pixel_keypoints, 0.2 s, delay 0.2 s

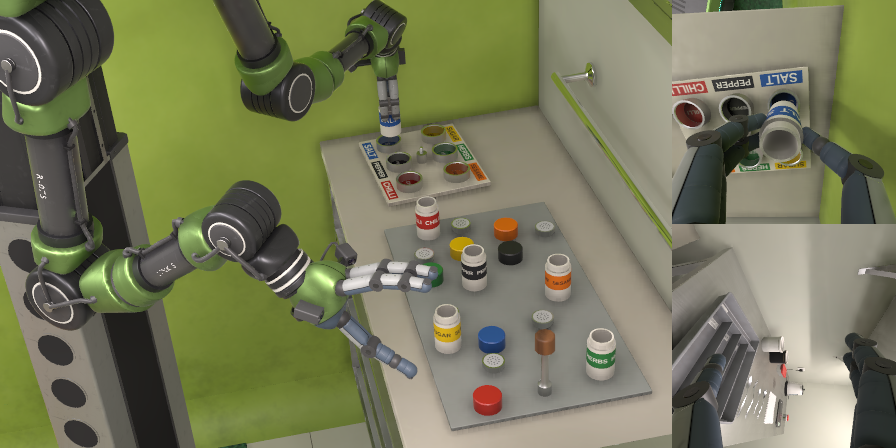R 90 117 1298, 93 30 -23, 9 -77 -63, 126, tips 0 -75 146, 12 74 147, -12 74 147. L 112 -244 2343, 11 82 56, -2 -56 83, 33, tips 0 24 143, 12 -26 146, -12 -26 146. Base. Camera 1246, -10 -82 -57

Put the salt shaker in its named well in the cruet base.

R482600500568712500584579500i500500500m500500500 L545265506549334503551346508t500460478i500539482m500538482 B500500500
